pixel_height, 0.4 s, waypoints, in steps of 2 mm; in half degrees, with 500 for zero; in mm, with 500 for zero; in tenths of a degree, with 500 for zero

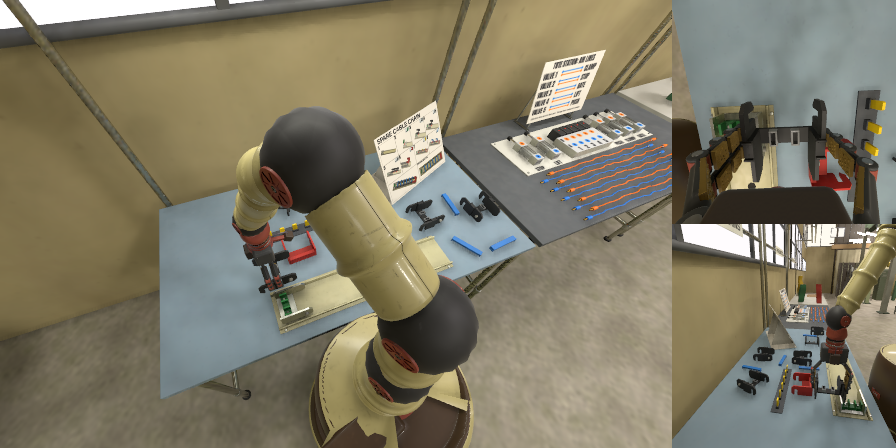R -209 798 395, -1 100 1, -37 -1 93, 109. Base. Camera 1732, 0 81 59, 100 0 0

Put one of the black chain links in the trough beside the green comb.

R307286461499499499492 B500500500
